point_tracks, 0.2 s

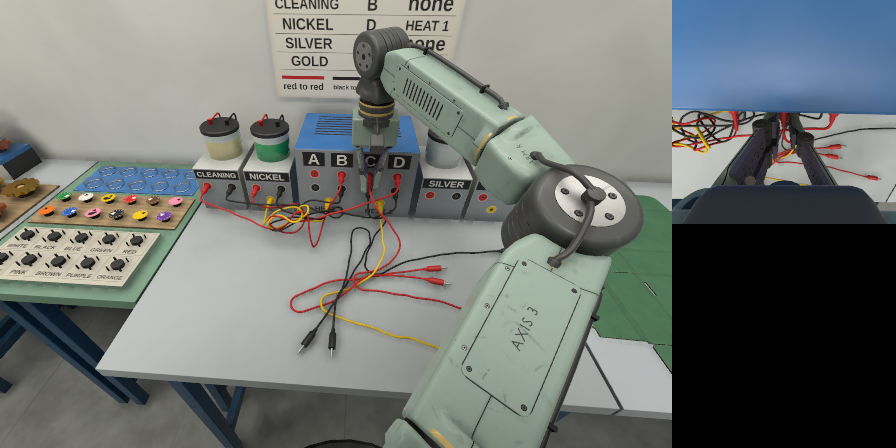R 73 -93 664, 0 73 68, 100 3 -4, 11. Base. Camera 1300, 0 -75 -66
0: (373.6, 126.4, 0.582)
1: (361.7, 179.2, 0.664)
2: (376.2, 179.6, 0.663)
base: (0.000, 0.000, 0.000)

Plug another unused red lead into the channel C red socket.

0: (373.6, 124.6, 0.590)
1: (364.3, 176.8, 0.673)
2: (373.6, 177.1, 0.672)
